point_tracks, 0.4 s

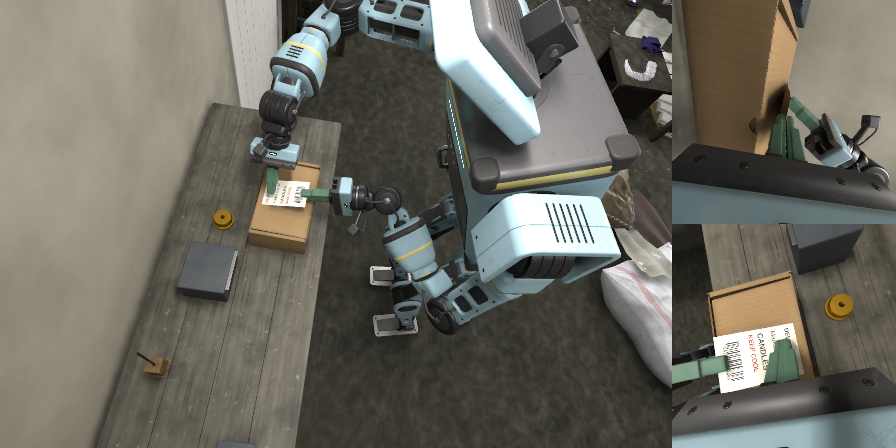R -165 -91 1053, -17 83 54, -98 -18 -2, 0. L -77 -75 1057, -98 -8 16, -10 -48 -87, 0. Base. Camera 1022, 10 -45 -89
0: (274.6, 143.6, 0.989)
1: (274.3, 188.0, 1.053)
2: (266.6, 186.6, 1.053)
10: (351.6, 196.7, 1.039)
11: (304.4, 191.4, 1.049)
12: (305.7, 195.6, 1.066)
base: (0.000, 0.000, 0.000)

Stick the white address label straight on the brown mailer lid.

0: (274.6, 146.8, 1.000)
1: (274.3, 190.6, 1.065)
2: (266.6, 189.2, 1.064)
10: (351.5, 196.9, 1.038)
11: (304.4, 191.5, 1.048)
12: (305.7, 195.8, 1.066)
